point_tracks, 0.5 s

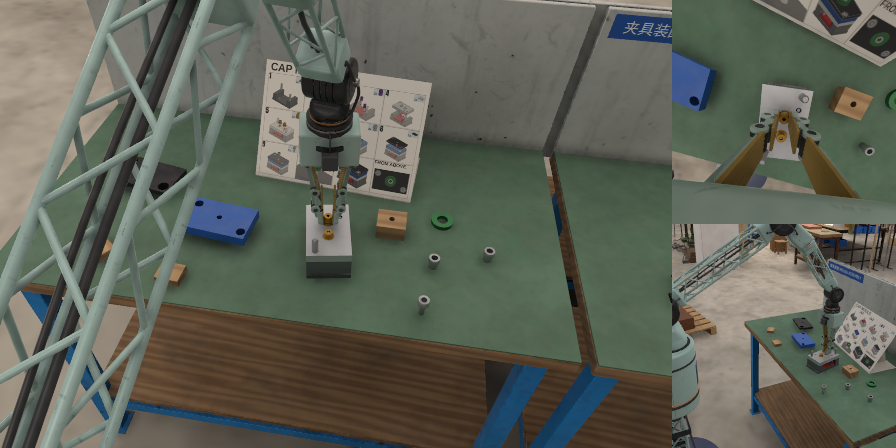R -18 -27 1201, -2 70 71, 100 -1 4, 20. Base. Camera 943, 2 -70 -71
0: (327.8, 170.1, 1.115)
1: (318.3, 211.3, 1.200)
2: (336.0, 211.1, 1.202)
base: (0.000, 0.000, 0.000)

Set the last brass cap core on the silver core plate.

0: (327.7, 172.6, 1.120)
1: (319.6, 213.4, 1.205)
2: (334.7, 213.3, 1.207)
